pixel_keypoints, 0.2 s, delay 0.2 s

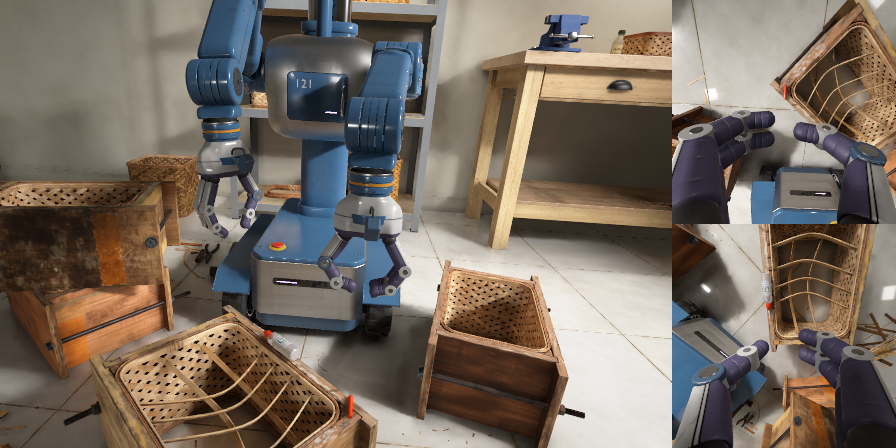R -183 0 683, 2 94 34, -71 25 -66, 32, tips 0 -25 146, 12 24 147, -12 24 147. L 38 99 561, -5 96 27, -100 -7 5, 18, tips 0 18 129, 12 -17 131, -12 -17 131. Camera 700, 5 -94 -33

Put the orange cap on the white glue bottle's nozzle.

R389432519411523520383537516t500500500i500500500m500500500 L529522526512635525534638525t500500499i500500500m500500500
